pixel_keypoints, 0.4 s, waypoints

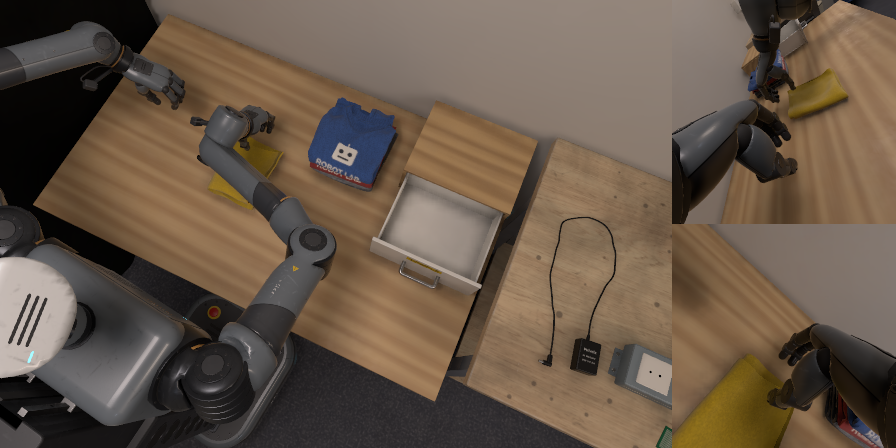R -221 -233 1245, -4 40 92, 38 -84 38, 50, tips 17 14 124, 27 80 125, 6 80 125, -16 80 121. L -435 -312 1201, 0 32 95, -99 -12 4, 28, tips 17 -24 123, 26 -69 124, 6 -69 124, -15 -69 121. Base. Camera 1196, 0 -30 -95

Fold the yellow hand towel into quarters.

R414341548412398542425365545t500500500i500500500m500500500r500500500 L312273500322315500338318500t500500500i500500500m500499500r500500500 B500500500
